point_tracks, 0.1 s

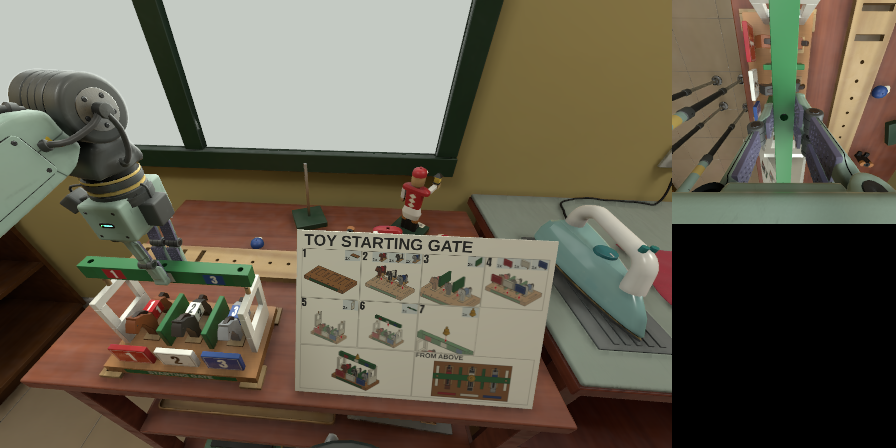R -274 70 436, 0 78 62, 7 -62 78, 22. Base. Camera 528, 0 -78 -62
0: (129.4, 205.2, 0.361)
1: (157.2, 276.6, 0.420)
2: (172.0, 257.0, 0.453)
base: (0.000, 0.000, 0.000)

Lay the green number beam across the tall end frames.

0: (131.2, 207.0, 0.363)
1: (162.7, 272.5, 0.430)
2: (169.7, 263.1, 0.446)
